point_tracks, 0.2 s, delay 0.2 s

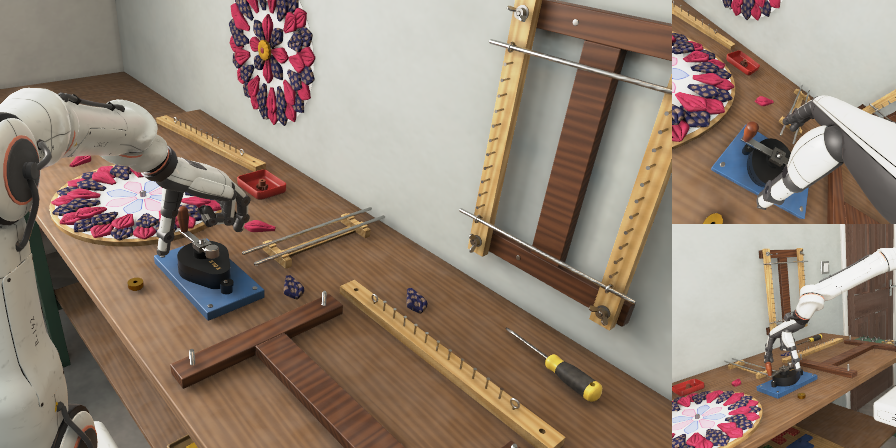R -263 17 1179, -7 83 55, 76 -32 57, 136, tips 22 -14 176, 33 147 178, 9 143 178, -14 57 94, -30 55 85. Base. Camera 1524, 5 -86 -50
0: (196.7, 178.5, 1.112)
1: (163.8, 245.5, 1.134)
2: (234.5, 219.2, 1.223)
3: (0.022, -0.014, 0.176)
4: (0.033, 0.147, 0.178)
5: (0.009, 0.143, 0.178)
6: (-0.014, 0.057, 0.094)
7: (-0.030, 0.055, 0.085)
base: (0.000, 0.000, 0.000)

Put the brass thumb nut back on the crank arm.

0: (196.5, 176.9, 1.111)
1: (165.0, 243.5, 1.134)
2: (233.1, 218.3, 1.220)
3: (0.022, -0.006, 0.176)
4: (0.034, 0.142, 0.178)
5: (0.009, 0.144, 0.178)
6: (-0.014, 0.057, 0.093)
7: (-0.030, 0.056, 0.084)
